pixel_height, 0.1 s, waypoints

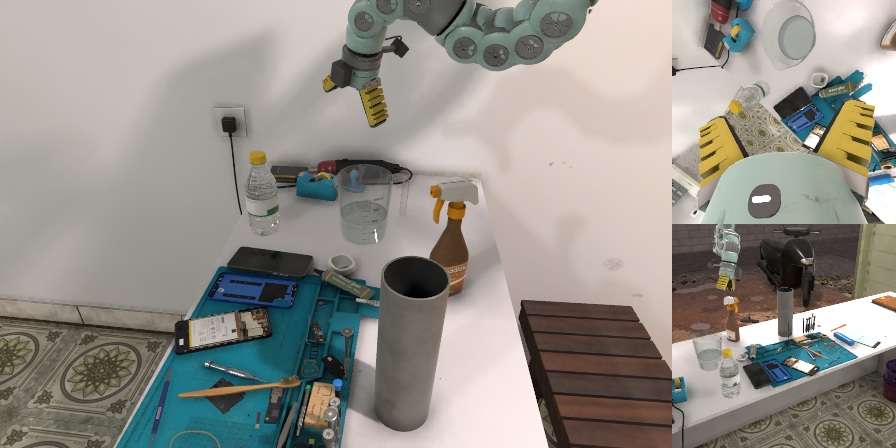R 31 311 871, -12 95 30, 66 30 -69, 87. Camera 673, 0 55 83, 100 1 0

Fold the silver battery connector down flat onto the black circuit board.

R347107368497456488500
